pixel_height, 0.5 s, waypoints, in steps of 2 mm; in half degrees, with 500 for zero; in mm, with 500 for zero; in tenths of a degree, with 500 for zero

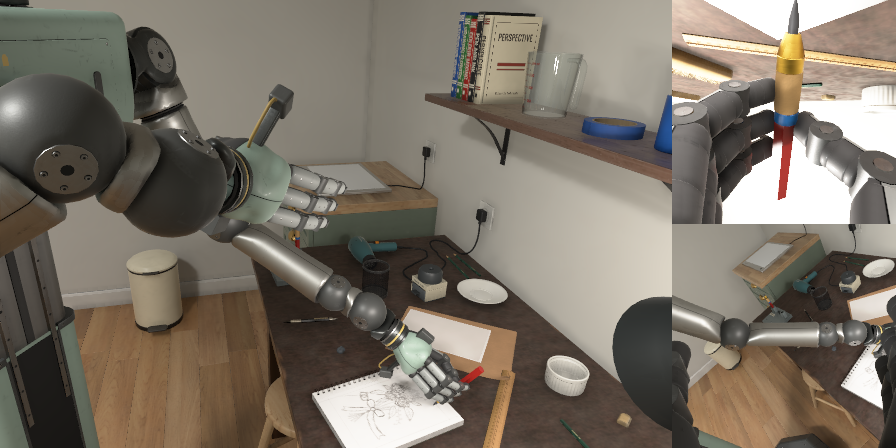R -67 166 548, 20 25 95, 88 38 -29, 126, tips 0 -75 145, 23 74 147, 0 74 147, -23 74 147. L 262 671 780, 78 57 -26, 32 0 95, 7, tips 0 14 144, 23 -12 146, 0 -11 146, -23 -11 147. Base. Camera 1520, 1 38 92, 100 -3 0

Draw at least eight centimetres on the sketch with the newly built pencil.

R274174677 L453390418500500500493t500476487i500517492m500517492r500516493 B500500500
